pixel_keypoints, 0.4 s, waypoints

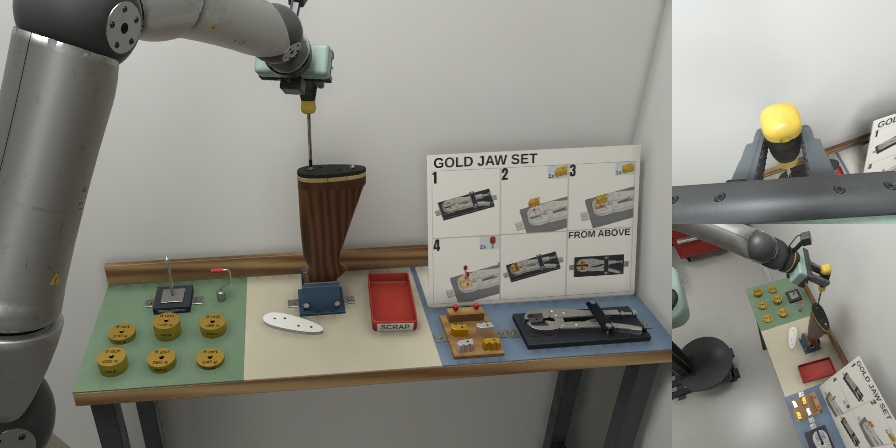R -47 -238 1105, 16 6 99, 98 8 -16, 33. Camera 821, -1 -86 -51

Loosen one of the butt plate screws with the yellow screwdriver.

R455259504465290501477291506
